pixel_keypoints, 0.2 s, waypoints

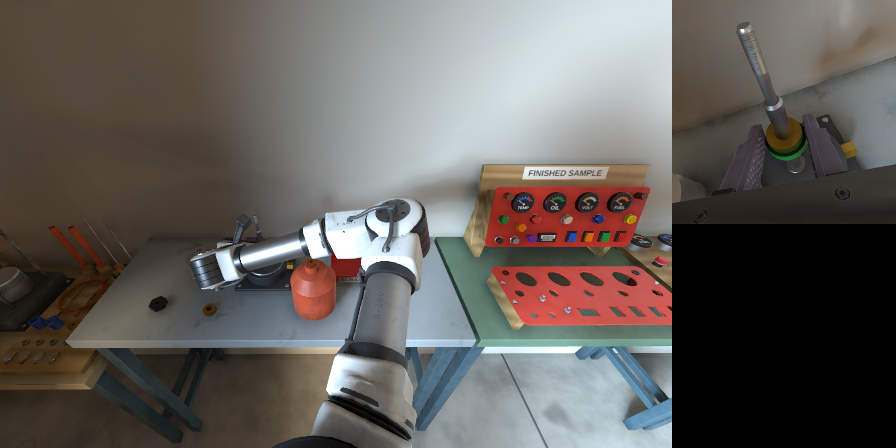R -209 52 734, 15 -15 98, 99 10 -14, 36. Base. Camera 1472, 0 -78 -63

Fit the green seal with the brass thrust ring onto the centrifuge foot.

R406561539420541532434544535 B500500500
